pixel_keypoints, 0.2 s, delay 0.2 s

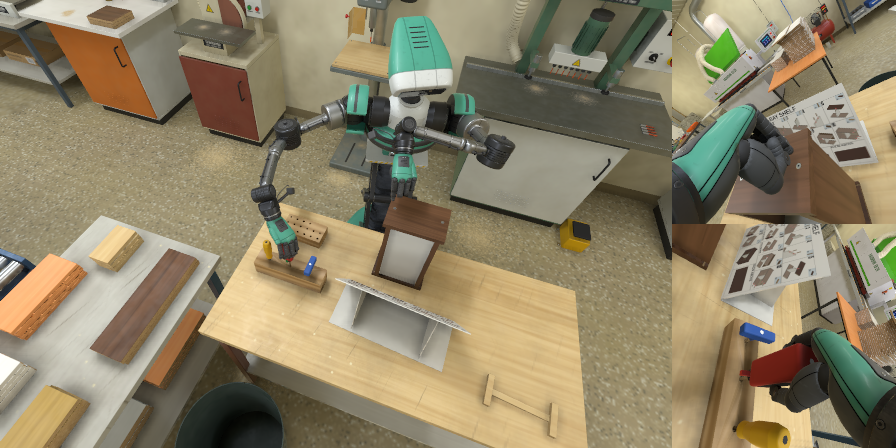R -177 90 1201, -14 70 70, 71 56 -41, 33, tips 16 25 124, 22 78 126, 4 68 124, -12 65 121, -28 69 109. L 187 -87 1097, -5 81 58, 6 -58 81, 0, tips 21 -44 80, 18 -48 125, 6 -43 74, -10 -40 66, -22 -39 60. Base. Camera 1209, 3 -60 -80

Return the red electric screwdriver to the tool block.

R452506513446536510453545515t500514496i497481496m501503501r500500500l500501500 L563408500t500500501i500499500m500500500r500500500l500501500 B500500500
